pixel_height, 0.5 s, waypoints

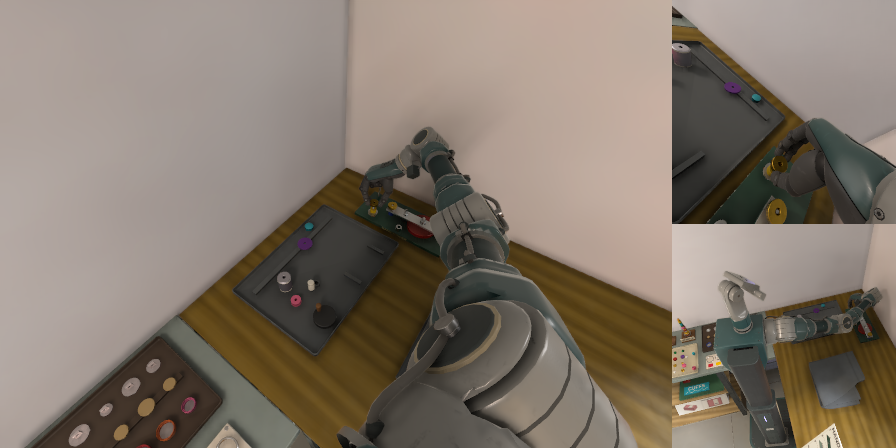R 110 615 639, -9 99 -13, -94 -4 35, 19, tips 15 27 125, 24 61 126, 6 61 125, -11 43 56, -22 42 51. Base. Head -46 48. Camera 683, 0 75 67, 100 0 0

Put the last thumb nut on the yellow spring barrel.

R373201062500500500486t502518496i499489497m500495498r500500500l501500500 B500500500 E502501
